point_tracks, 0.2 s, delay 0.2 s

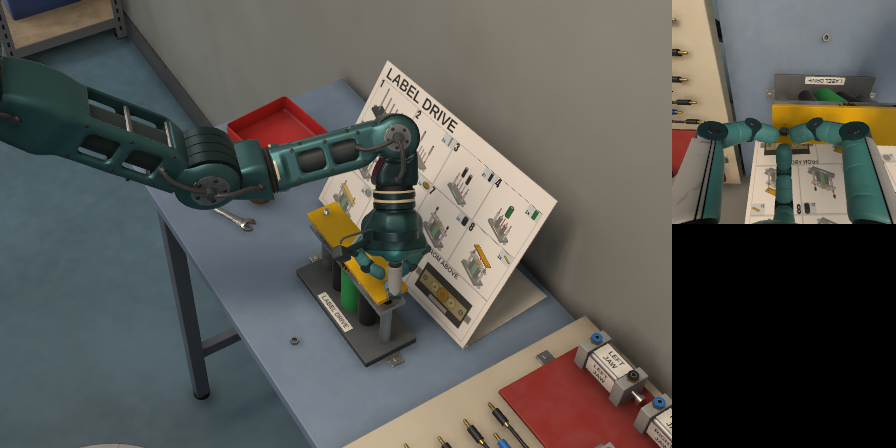R 82 87 1408, -1 68 74, -5 -74 68, 15, tips 0 -16 136, 14 8 136, -14 8 136. Base. Camera 1263, 1 -68 -74
0: (392.6, 227.2, 1.319)
1: (389.5, 289.1, 1.396)
2: (387.5, 271.5, 1.419)
3: (0.000, -0.016, 0.136)
4: (0.014, 0.008, 0.136)
5: (-0.014, 0.008, 0.136)
base: (0.000, 0.000, 0.000)

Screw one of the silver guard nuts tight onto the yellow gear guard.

0: (391.7, 227.7, 1.319)
1: (393.3, 283.8, 1.403)
2: (382.2, 277.6, 1.412)
3: (0.000, -0.012, 0.134)
4: (0.008, 0.005, 0.133)
5: (-0.008, 0.005, 0.133)
